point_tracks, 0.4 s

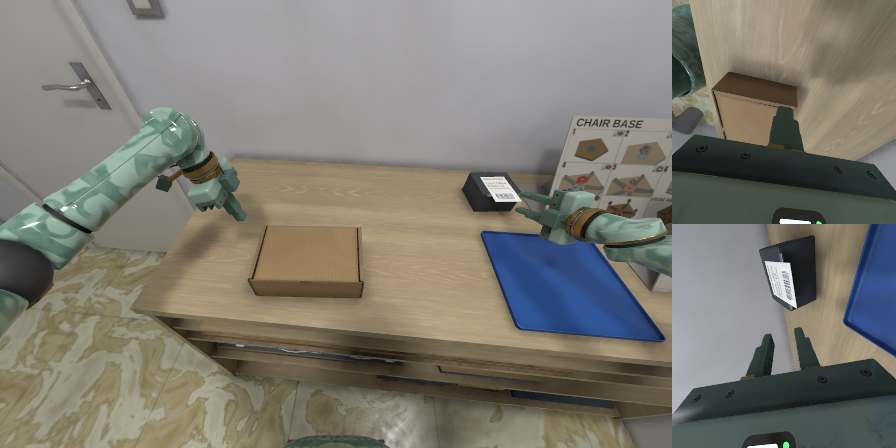R 468 -52 622, -23 -39 89, 2 92 40, 30. L -224 -21 583, 26 65 72, 3 -75 66, 0. Base. Head 0 48. Camera 566, 0 -67 -74
0: (576.6, 220.0, 0.515)
1: (526.7, 192.2, 0.612)
2: (521.0, 211.2, 0.632)
10: (206.2, 173.4, 0.497)
11: (239.8, 211.0, 0.590)
12: (237.3, 217.2, 0.576)
base: (0.000, 0.000, 0.000)
head: (0.001, 0.836)

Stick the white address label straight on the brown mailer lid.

0: (595.4, 216.3, 0.525)
1: (543.4, 189.6, 0.622)
2: (537.3, 208.4, 0.642)
10: (206.2, 173.4, 0.497)
11: (239.8, 211.0, 0.590)
12: (237.3, 217.2, 0.577)
